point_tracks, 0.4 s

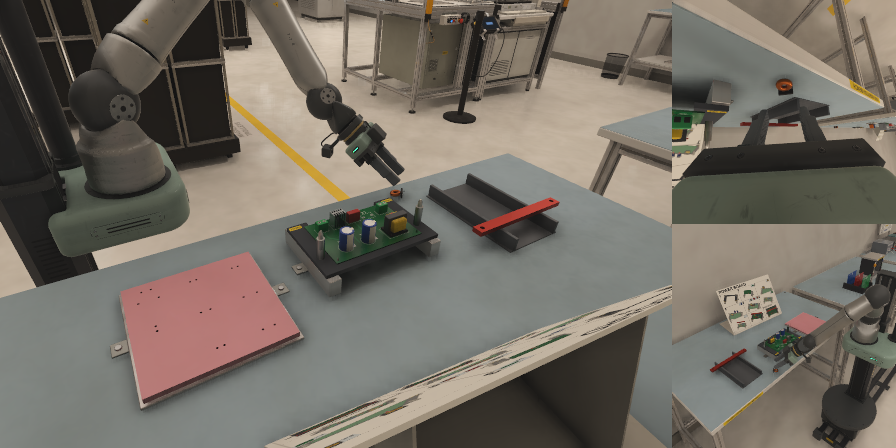R 134 -112 885, 72 68 17, 31 -53 79, 44. Base. Camera 460, 2 -83 -56
0: (357.1, 134.8, 0.864)
1: (392.2, 179.4, 0.859)
2: (397.5, 167.1, 0.910)
base: (0.000, 0.000, 0.000)

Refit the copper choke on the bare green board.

0: (353.1, 138.9, 0.862)
1: (393.3, 179.2, 0.860)
2: (395.5, 166.4, 0.912)
